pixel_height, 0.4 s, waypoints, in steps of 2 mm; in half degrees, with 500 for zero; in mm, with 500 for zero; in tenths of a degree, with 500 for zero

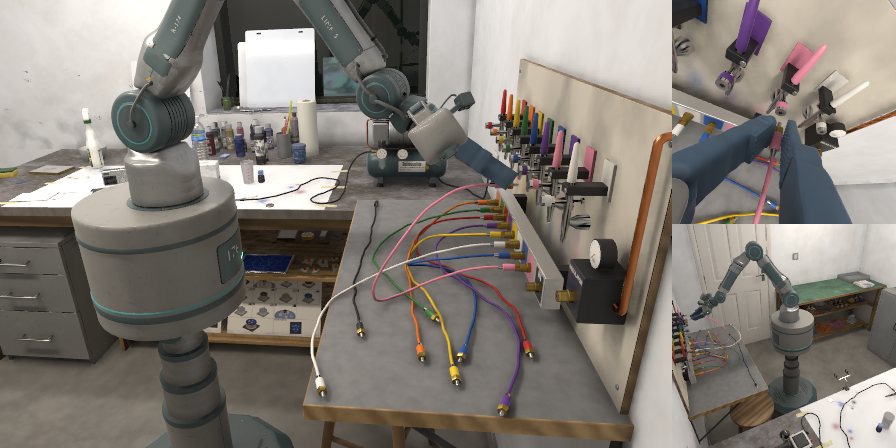R 269 252 779, 78 54 -32, -18 -31 -94, 12. Base. Camera 1363, -2 38 92, 100 4 0

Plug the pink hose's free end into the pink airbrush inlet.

R508177556500499500496 B500500500
